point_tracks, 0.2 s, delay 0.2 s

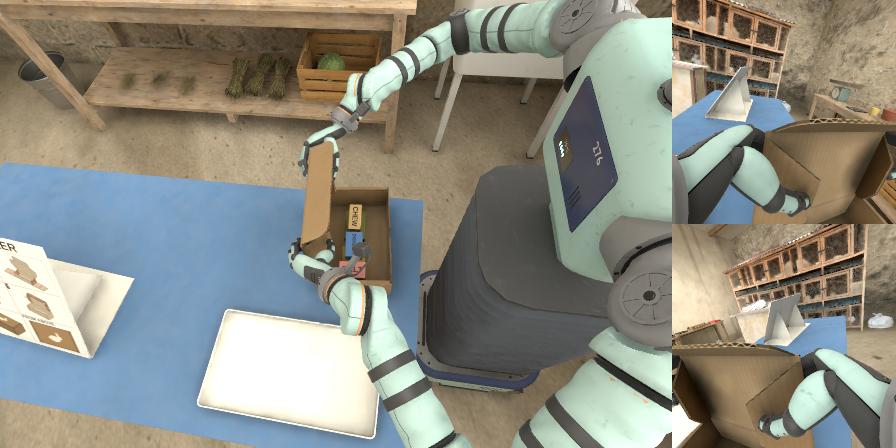R -38 -106 789, -1 100 7, -100 -2 10, 35, tips 12 9 104, 18 57 105, 4 57 105. L -45 36 710, 7 -47 88, 100 0 -8, 36, tips 11 -8 104, 18 -57 105, 3 -56 106. Base. Camera 1616, -7 -48 -87
0: (317.7, 117.5, 0.780)
1: (330.1, 174.2, 0.786)
2: (304.8, 174.1, 0.792)
3: (0.012, 0.009, 0.104)
4: (0.018, 0.057, 0.105)
5: (0.004, 0.057, 0.105)
10: (303.2, 279.5, 0.604)
11: (326.3, 241.8, 0.708)
12: (297.7, 241.8, 0.712)
13: (0.011, -0.008, 0.104)
14: (0.018, -0.057, 0.105)
15: (0.003, -0.056, 0.106)
base: (0.000, 0.000, 0.000)

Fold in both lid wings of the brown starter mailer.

0: (315.8, 119.2, 0.780)
1: (326.3, 175.8, 0.786)
2: (306.1, 175.9, 0.790)
3: (0.013, 0.021, 0.103)
4: (0.018, 0.049, 0.103)
5: (0.004, 0.052, 0.103)
10: (300.7, 276.9, 0.608)
11: (323.9, 240.0, 0.711)
12: (297.6, 239.7, 0.715)
13: (0.013, -0.009, 0.104)
14: (0.018, -0.049, 0.105)
15: (0.003, -0.057, 0.105)
